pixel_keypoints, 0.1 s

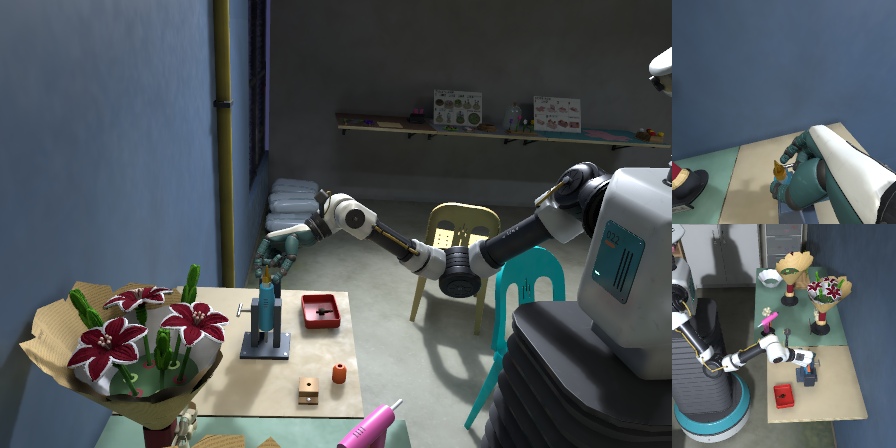R -148 110 1000, -32 87 -38, -93 -20 31, 15, tips 14 26 125, 15 68 125, 7 44 74, -10 40 66, -22 39 59. Base. Camera 697, 7 -92 -39

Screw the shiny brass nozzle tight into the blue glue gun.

R451503500437576502426572499t501506500i500496500m500500500r500500500l500500500 B500500500
